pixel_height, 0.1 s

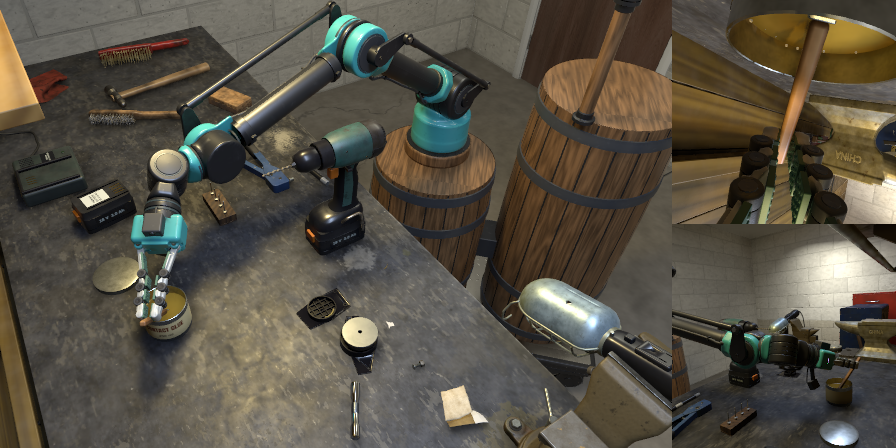R -298 716 549, 2 34 -94, 100 0 3, 9. Camera 829, 0 69 72, 100 -1 0

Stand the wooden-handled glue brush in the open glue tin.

R149307112500500500529
